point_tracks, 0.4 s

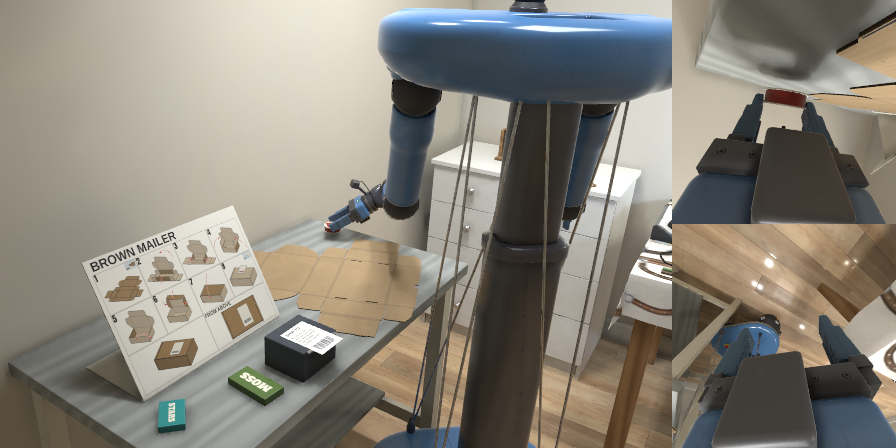R 727 6 2021, -3 93 37, 99 -2 13, 94. L -9 -3 1979, -86 48 18, 2 38 -93, 56. Base. Camera 1590, 3 -93 -38
0: (556.4, 191.1, 1.976)
1: (534.4, 225.1, 2.014)
2: (566.4, 224.4, 2.028)
10: (363.8, 204.3, 1.958)
11: (332.6, 226.5, 1.944)
12: (332.2, 217.8, 2.015)
base: (0.000, 0.000, 0.000)

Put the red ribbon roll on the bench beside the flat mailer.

0: (556.4, 191.0, 1.976)
1: (534.4, 225.0, 2.014)
2: (566.3, 224.3, 2.028)
10: (363.9, 211.6, 1.968)
11: (332.7, 233.4, 1.959)
12: (332.9, 225.1, 2.025)
